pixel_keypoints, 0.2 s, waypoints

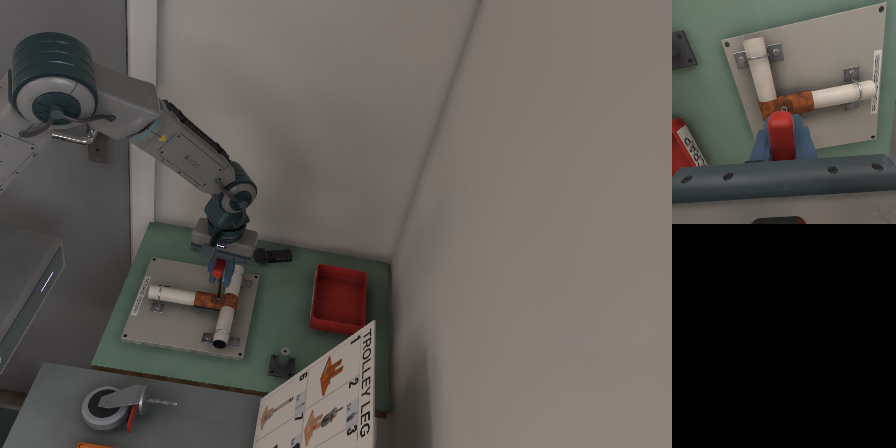R -220 102 1269, -19 74 65, -97 -25 0, 17. Base. Camera 1041, 19 -74 -65

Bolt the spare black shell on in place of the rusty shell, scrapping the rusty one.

R391511501391578504380580498 B500500500
